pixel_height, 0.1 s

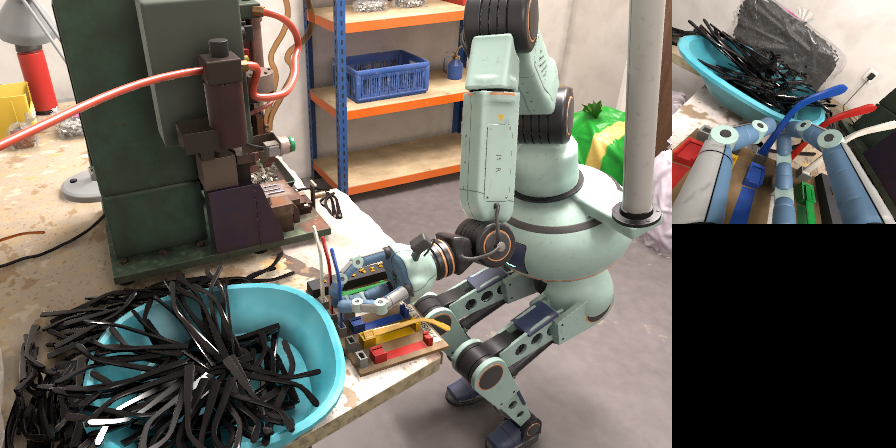R -5 522 704, -91 12 -39, -39 0 92, 10, tips 0 -19 147, 8 5 147, -9 5 146. Base. Camera 593, -1 49 87, 100 3 0

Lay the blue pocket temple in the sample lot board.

R340296070500500500498t500502500i500500500m500500500 B500500500
